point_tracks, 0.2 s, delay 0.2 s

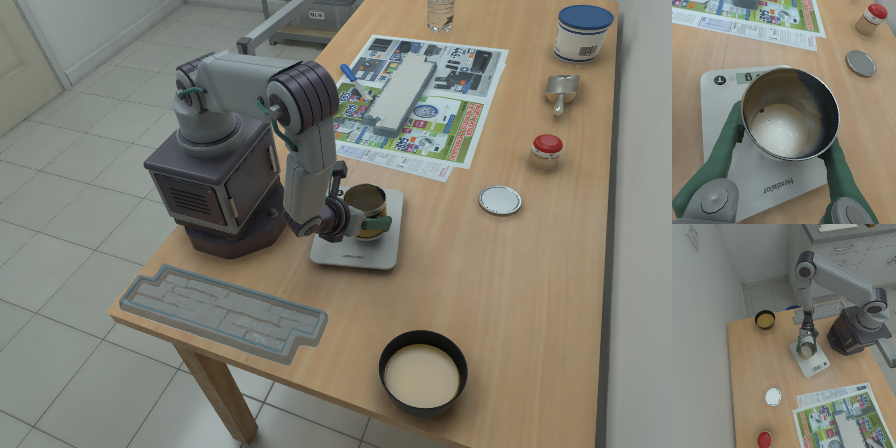R 54 -18 944, 49 -4 87, 81 38 -44, 82. Camera 750, -8 -68 -73
0: (332.0, 215.4, 0.840)
1: (341.2, 204.1, 0.967)
2: (385.3, 223.6, 0.921)

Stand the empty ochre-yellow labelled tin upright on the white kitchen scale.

0: (332.3, 218.6, 0.846)
1: (344.2, 208.2, 0.970)
2: (382.3, 225.1, 0.930)
